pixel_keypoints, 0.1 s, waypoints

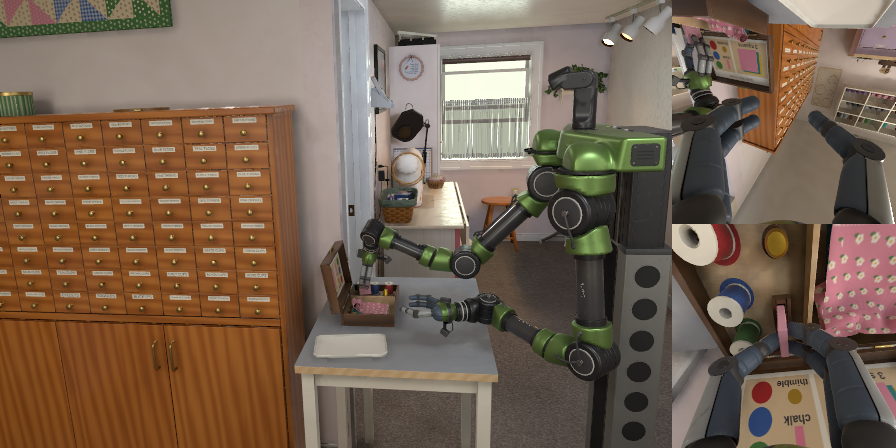R 110 230 2119, -15 96 22, -15 20 -97, 4, tips 0 -11 145, 12 10 146, -12 10 147. L 229 254 1730, -87 -8 49, -50 22 -84, 53, tips 0 36 145, 12 -35 147, -12 -35 146. Base. Camera 1595, -4 -97 -23

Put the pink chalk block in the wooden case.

R538551500529593498528594503t500510496i500492497m500491497 L609629500566627498577613502i500500500m500500500 B500499500
